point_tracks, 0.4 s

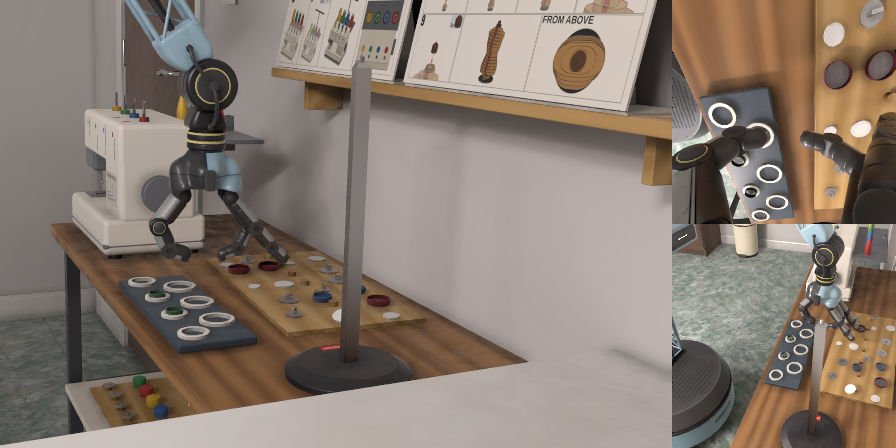R -212 55 1452, -5 98 20, 96 -1 26, 39, tips 0 -32 158, 30 122 160, 0 30 160, -30 122 160. Camera 418, 4 -98 -21
0: (204.3, 183.6, 1.428)
1: (184.1, 257.7, 1.444)
2: (221.3, 257.1, 1.460)
3: (0.000, -0.032, 0.158)
4: (0.030, 0.122, 0.160)
5: (0.000, 0.030, 0.160)
6: (-0.030, 0.122, 0.160)

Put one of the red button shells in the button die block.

0: (233.7, 179.8, 1.499)
1: (214.8, 249.6, 1.523)
2: (250.1, 250.7, 1.524)
4: (0.030, 0.126, 0.155)
5: (0.000, 0.031, 0.160)
6: (-0.030, 0.126, 0.155)
